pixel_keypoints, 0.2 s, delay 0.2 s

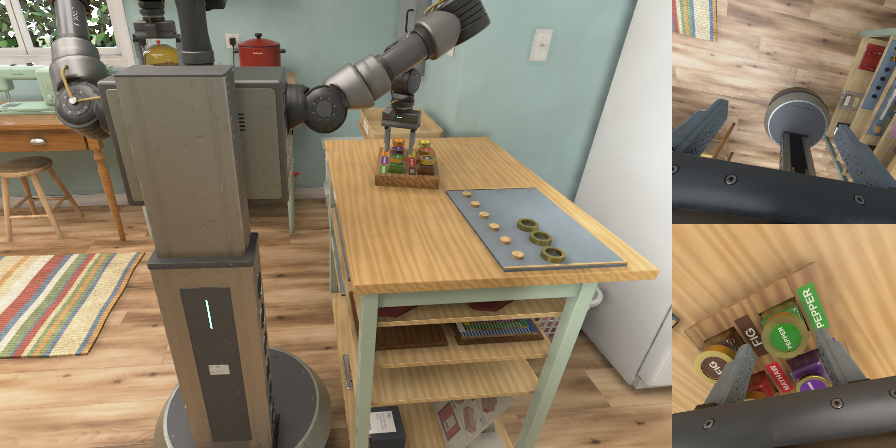R 198 -237 1322, 0 87 49, -93 -18 32, 64. L -549 -507 1323, -1 87 49, 100 -2 5, 110. Base. Camera 1390, 1 -87 -49

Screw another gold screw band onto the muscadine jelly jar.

R589332449599392458572391445 L318196499347259499305259499 B500500500
